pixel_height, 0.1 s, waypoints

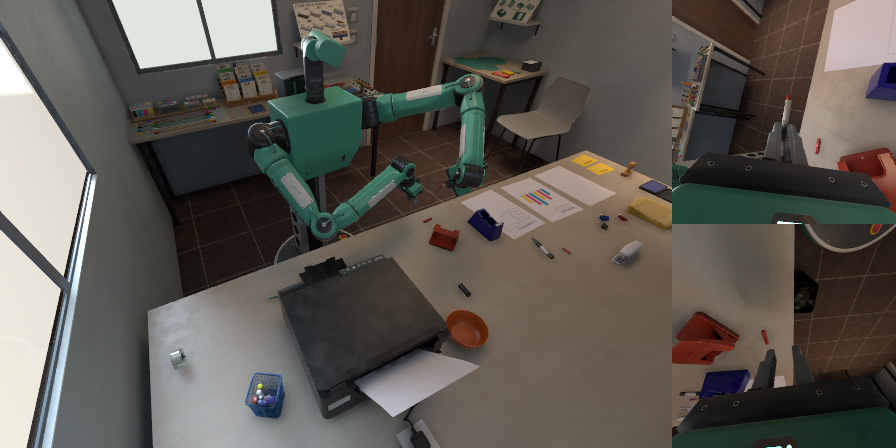R 311 808 1055, 35 91 23, -54 -1 84, 24. L 445 716 1041, 3 65 76, 37 70 -61, 8. Base. Camera 927, -1 67 75, 100 2 0

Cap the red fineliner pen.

R411199120500500500500 L449182212500500500499 B509523485
